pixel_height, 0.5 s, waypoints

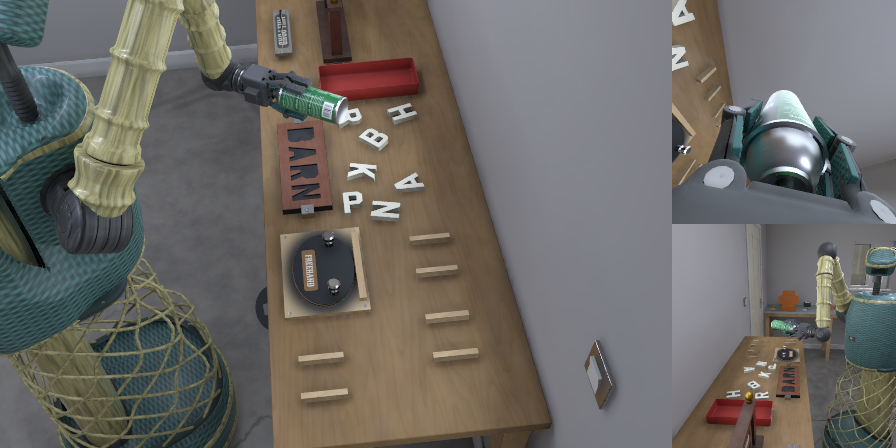R -128 1149 1346, 89 1 -45, 1 -100 0, 64. Camera 1470, -3 77 64, 100 4 0

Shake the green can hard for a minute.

R389125320500501500490
